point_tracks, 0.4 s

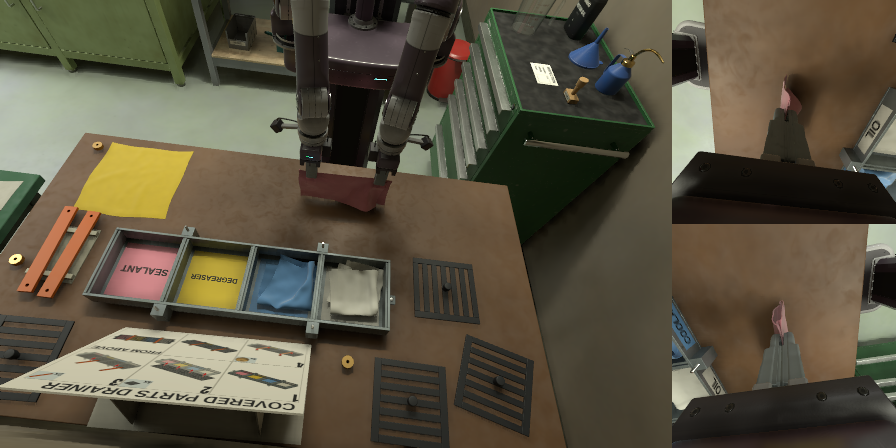R -64 -138 899, -8 53 84, 9 -84 54, 3. L 117 -119 903, -8 53 84, -9 84 -53, 3. Base. Camera 812, 8 -53 -85
0: (311.7, 137.2, 0.797)
1: (310.3, 174.2, 0.892)
2: (311.4, 167.7, 0.905)
10: (388.8, 145.8, 0.801)
11: (378.9, 181.5, 0.897)
12: (379.0, 175.0, 0.909)
base: (0.000, 0.000, 0.000)

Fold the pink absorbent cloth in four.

0: (312.8, 123.9, 0.790)
1: (311.1, 162.4, 0.885)
2: (312.2, 156.2, 0.897)
10: (391.0, 131.9, 0.796)
11: (381.0, 169.1, 0.892)
12: (381.2, 162.9, 0.903)
